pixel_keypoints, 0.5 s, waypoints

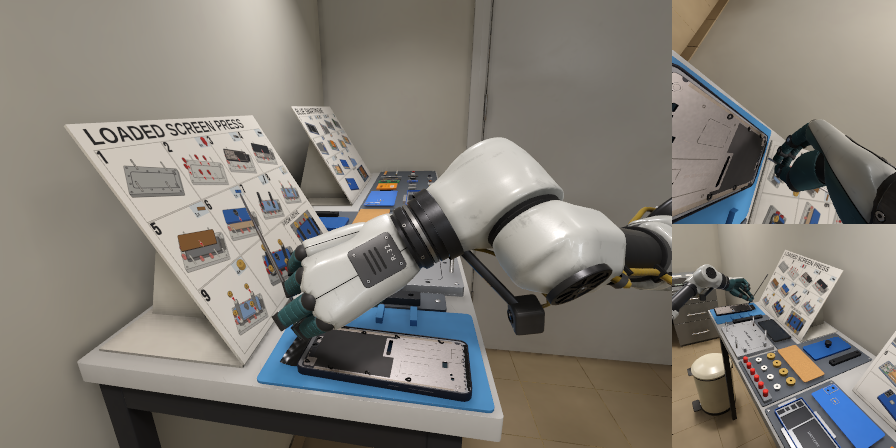R -36 96 361, -55 43 71, -68 26 -68, 0, tips 15 40 123, 23 51 125, 7 52 124, -10 43 56, -22 42 51. Base. Camera 240, -6 -95 -31

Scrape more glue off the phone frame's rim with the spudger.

R570534660487603564479617557t504513495i498493497m499493496r500499500l500500500 B500500500
